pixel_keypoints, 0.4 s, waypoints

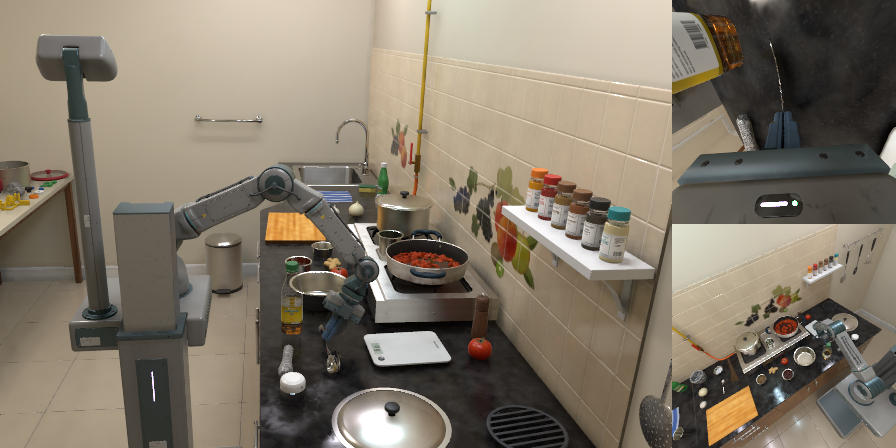R -26 323 1671, -50 86 5, 85 48 21, 1. Base. Camera 861, 3 -95 -31

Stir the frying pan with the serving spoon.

R511614501484662500496671502 B500500500
